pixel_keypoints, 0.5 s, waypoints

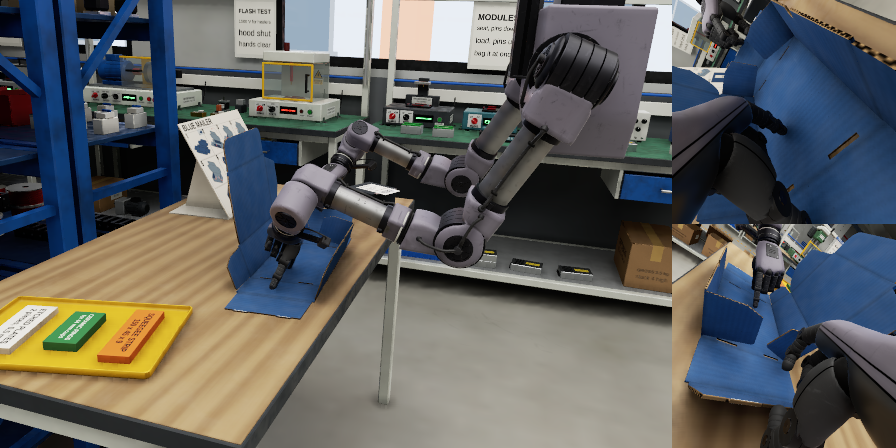R -32 -33 1537, -18 98 10, -57 -2 -82, 24, tips 17 21 106, 24 76 110, 5 44 75, -11 40 66, -27 38 59. L -122 106 1237, -36 86 36, -14 34 -93, 71, tips 15 13 123, 26 -103 125, 5 -43 75, -11 -40 66, -27 -37 59. Base. Camera 498, 4 -95 -30

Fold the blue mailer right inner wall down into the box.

R498410507494475504482471499t500498502i500500500m500500500r500500501l500499500 L464510504442592507449570497t504488503i499512503m500500500r500500500l500500500 B500500500
